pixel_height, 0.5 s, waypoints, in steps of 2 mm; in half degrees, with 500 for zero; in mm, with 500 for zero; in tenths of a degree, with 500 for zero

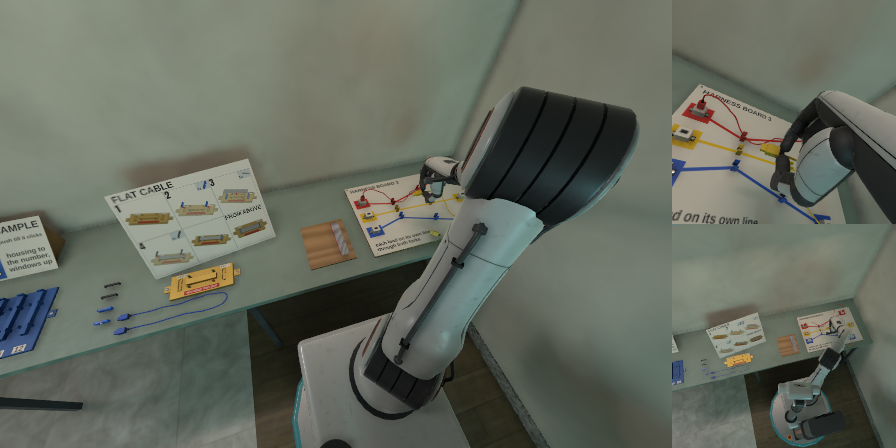R 312 621 631, -6 99 13, -5 -13 99, 0, tips 24 51 155, 26 79 157, 9 64 89, -14 61 79, -31 60 72. Base. Camera 1580, 0 78 62, 100 0 0

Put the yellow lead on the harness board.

R402223432486438508500t502512495i502489493m500500500r499500500l501500500 B500500500
